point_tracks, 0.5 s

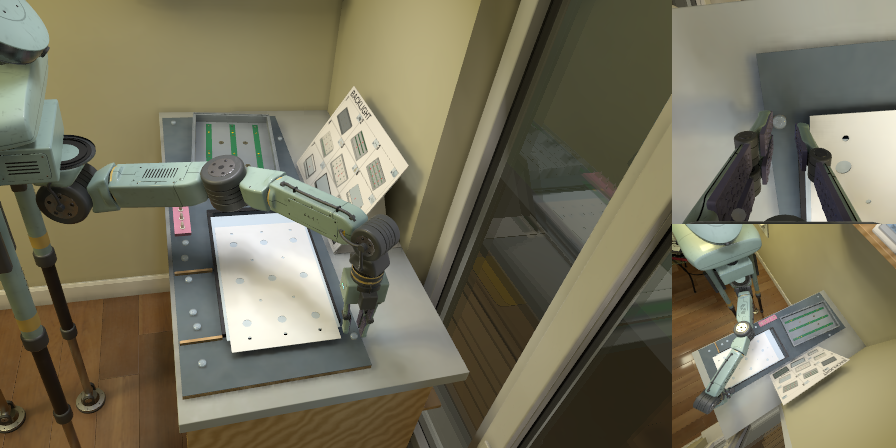R 39 213 1116, -13 77 63, -97 1 -23, 22. Base. Camera 913, 13 -77 -63
0: (363.0, 284.2, 1.041)
1: (363.0, 322.9, 1.121)
2: (343.9, 324.0, 1.112)
base: (0.000, 0.000, 0.000)

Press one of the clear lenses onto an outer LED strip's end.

0: (364.3, 287.6, 1.048)
1: (365.1, 325.6, 1.128)
2: (344.3, 327.0, 1.118)
